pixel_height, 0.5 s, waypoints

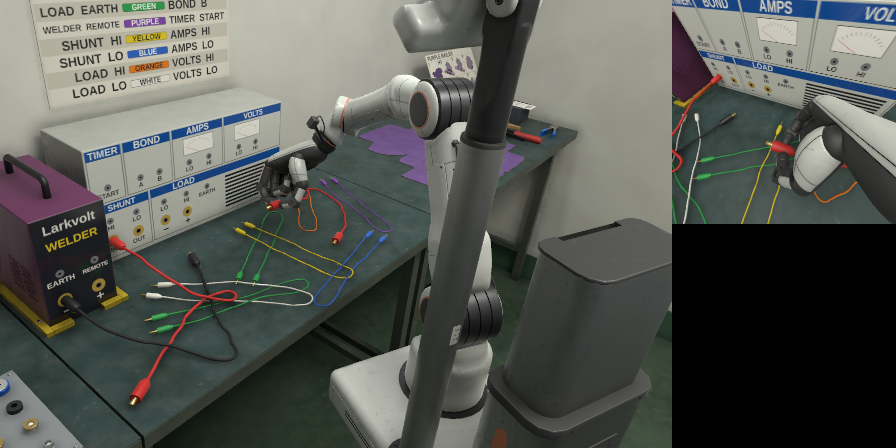R -103 631 1191, -17 84 -52, -82 17 55, 5, tips 23 46 154, 26 80 157, 9 64 89, -15 61 79, -31 60 72. Base. Camera 717, 4 49 87, 100 -8 0

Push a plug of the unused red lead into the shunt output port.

R235210096493547492495t505524489i505476485m500500501r500500500l501500500 B500500500
